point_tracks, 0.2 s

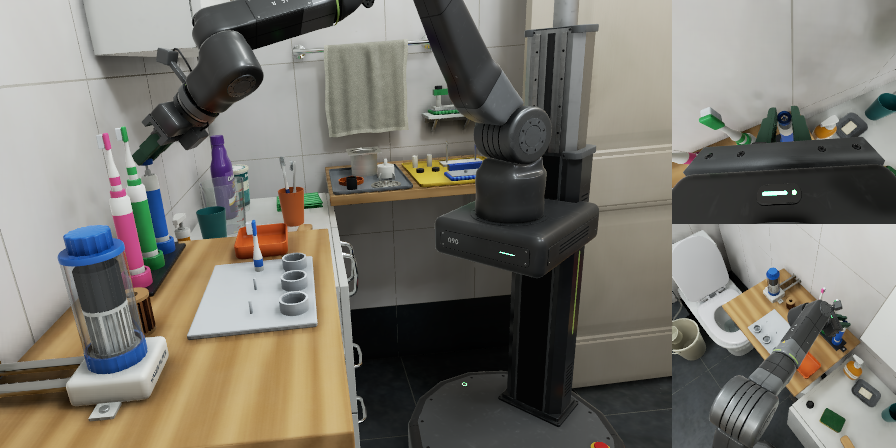R -320 -116 832, -74 52 43, 29 -32 90, 20. Camera 313, -7 -95 -32
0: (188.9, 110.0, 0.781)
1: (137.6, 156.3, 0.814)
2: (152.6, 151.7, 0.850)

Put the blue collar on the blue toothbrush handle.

0: (190.6, 120.3, 0.786)
1: (143.3, 164.7, 0.828)
2: (150.8, 162.2, 0.846)
